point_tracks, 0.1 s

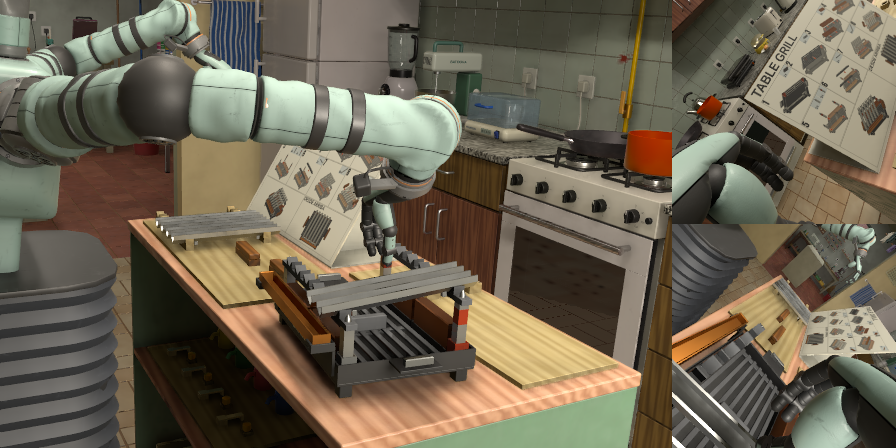R 58 37 1025, 3 94 33, -34 -30 89, 23, tips 12 21 104, 18 57 105, 3 58 105. L -264 -276 1788, -4 96 26, -100 -4 -3, 40, tips 13 -13 104, 18 -65 105, 3 -66 105. Base. Camera 1340, 4 -96 -27
0: (379.3, 161.2, 0.985)
1: (386.6, 256.9, 1.006)
2: (373.5, 245.8, 1.044)
3: (0.012, 0.021, 0.104)
4: (0.018, 0.057, 0.105)
5: (0.003, 0.058, 0.105)
10: (218.0, 45.9, 1.756)
11: (204.5, 99.8, 1.787)
12: (231.1, 100.9, 1.788)
13: (0.013, -0.013, 0.104)
14: (0.018, -0.065, 0.105)
15: (0.003, -0.066, 0.105)
base: (0.000, 0.000, 0.000)

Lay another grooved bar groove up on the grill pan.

0: (361.5, 148.8, 1.022)
1: (368.5, 241.6, 1.042)
2: (356.1, 231.3, 1.081)
4: (0.018, 0.058, 0.105)
5: (0.003, 0.057, 0.105)
10: (217.9, 45.9, 1.757)
11: (204.4, 99.8, 1.787)
12: (231.0, 100.9, 1.789)
